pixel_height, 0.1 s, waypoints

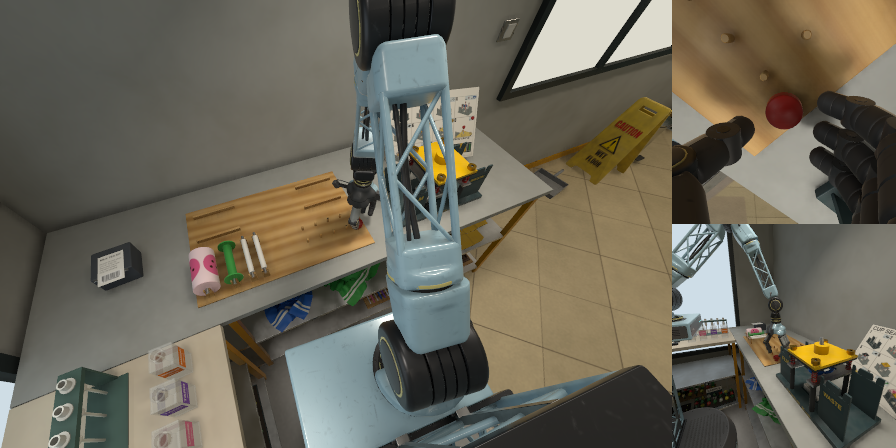R 86 813 644, 1 100 0, 39 0 92, 55, tips 0 -40 176, 30 38 178, 0 38 178, -30 38 178. Base. Head -19 53. Camera 889, 0 80 60, 100 0 0

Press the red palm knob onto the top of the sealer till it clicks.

R358216075500500500499t500500500i500500500m500500500r500499500 B500500500
